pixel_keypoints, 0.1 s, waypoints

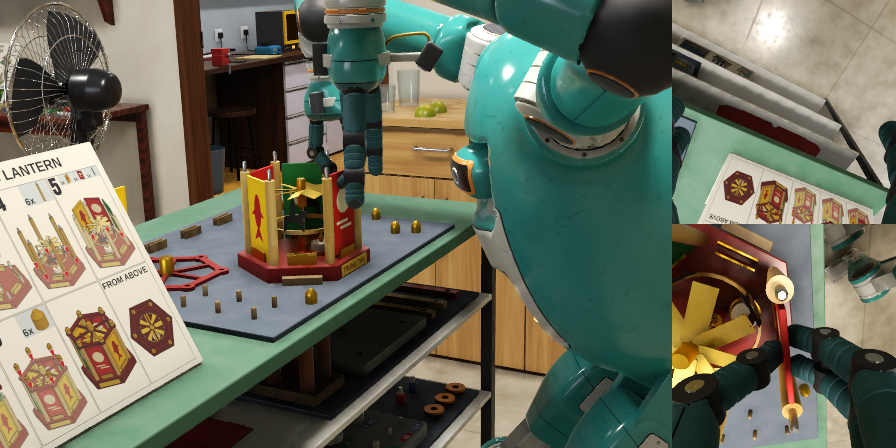R 6 -72 1390, 11 97 23, 84 3 -54, 0, tips 0 -7 146, 12 8 147, -12 9 146. L 24 -48 921, 4 97 25, -9 25 -96, 126, tips 0 75 145, 12 -74 147, -12 -74 147. Base. Camera 445, -4 -97 -26

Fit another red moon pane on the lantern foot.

R494311500497429500508430500t500509496i500492497m500494497 L518245500 B500500500
